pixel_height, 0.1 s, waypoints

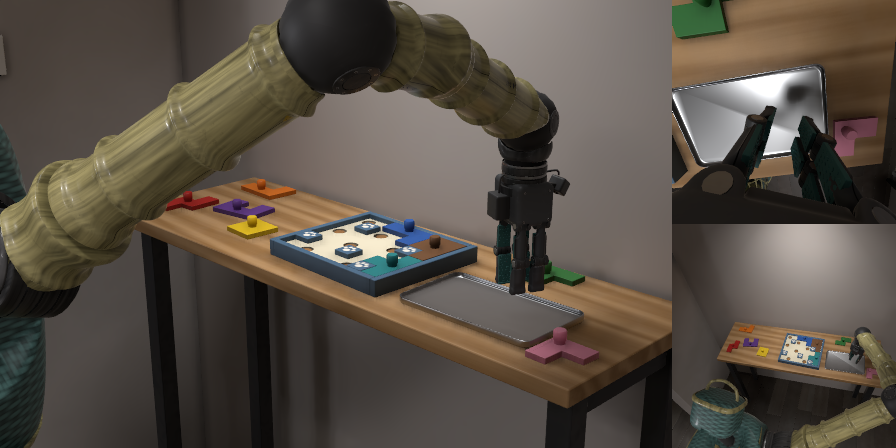R 261 525 1353, 0 100 1, 30 1 -95, 32. Base. Camera 597, 0 31 95, 100 1 0

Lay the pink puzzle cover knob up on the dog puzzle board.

R560300071499455500500 B500500500
